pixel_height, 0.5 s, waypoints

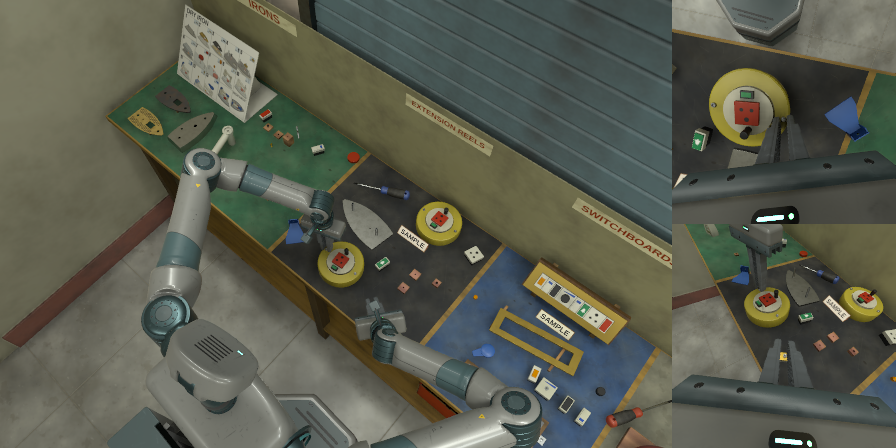R 17 1524 566, -12 71 70, 99 1 17, 12. L -123 1602 793, 0 100 -1, -92 0 39, 12. Camera 1657, -5 88 48, 100 6 0

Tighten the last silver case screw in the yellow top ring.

R371302133500500500500 L323246056500354501500
